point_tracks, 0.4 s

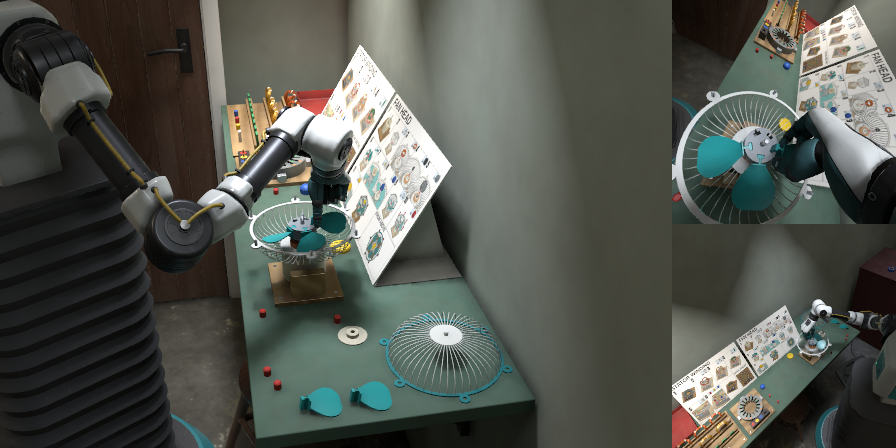R -35 -13 1406, -8 91 41, 7 -41 91, 8, tips 15 30 124, 15 62 125, 7 45 63, -10 43 56, -22 42 51. Base. Camera 848, -1 -87 -50
0: (321.4, 159.9, 1.356)
1: (316.6, 219.6, 1.393)
2: (317.9, 213.9, 1.419)
3: (0.015, 0.030, 0.124)
4: (0.015, 0.062, 0.125)
5: (0.007, 0.045, 0.063)
6: (-0.010, 0.043, 0.056)
7: (-0.022, 0.042, 0.051)
base: (0.000, 0.000, 0.000)

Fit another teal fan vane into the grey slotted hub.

0: (318.4, 162.5, 1.350)
1: (316.4, 220.4, 1.397)
2: (317.4, 215.8, 1.414)
3: (0.016, 0.041, 0.121)
4: (0.017, 0.053, 0.122)
